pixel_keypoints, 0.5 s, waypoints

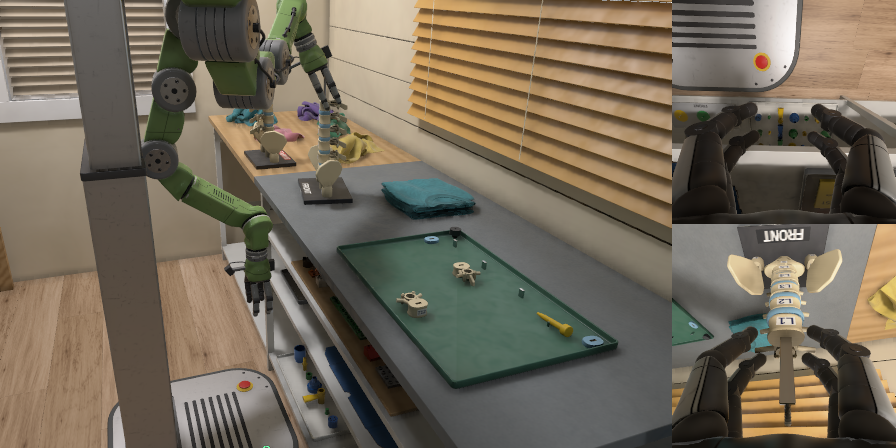R -17 -351 1583, 40 83 40, -13 -38 91, 56, tips 18 -38 151, 18 34 151, -18 30 150, -18 -31 151. L -222 230 1619, -2 92 39, -35 -37 86, 59, tips 18 38 146, 18 -38 147, -18 -38 147, -18 38 147. Base. Camera 1320, 2 -92 -39

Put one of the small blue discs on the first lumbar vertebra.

R475252500497320479490305520t500464496i500539496m500544497r500457496 L421562500419607502426629498t500500500i500499500m500500500r500500500 B500500500
